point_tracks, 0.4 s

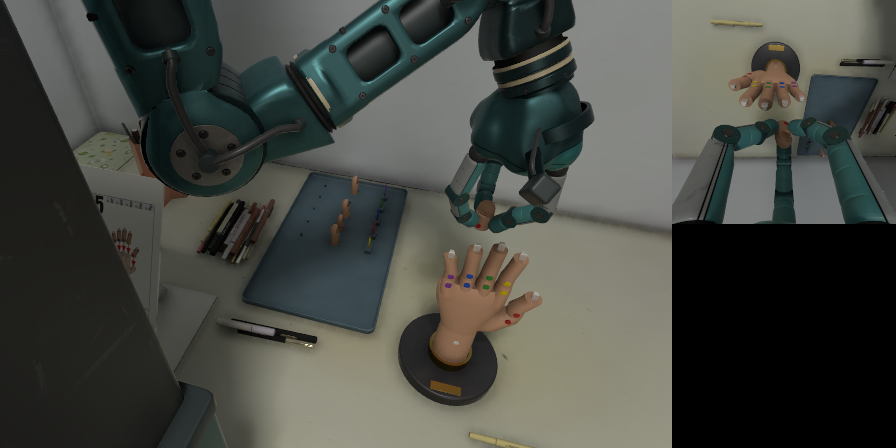R 164 -12 465, -6 66 75, -74 -53 40, 13, tips 0 -16 152, 12 7 152, -12 7 151. Base. Camera 553, 3 -74 -67
0: (527.1, 121.0, 0.374)
1: (496.5, 219.6, 0.458)
2: (470.0, 204.1, 0.471)
3: (0.000, -0.016, 0.152)
4: (0.012, 0.007, 0.152)
5: (-0.012, 0.007, 0.151)
base: (0.000, 0.000, 0.000)

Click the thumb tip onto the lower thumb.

0: (618.6, 139.2, 0.354)
1: (558.8, 239.3, 0.436)
2: (539.5, 232.8, 0.440)
3: (0.000, 0.005, 0.139)
4: (-0.013, -0.009, 0.133)
5: (0.012, -0.009, 0.134)
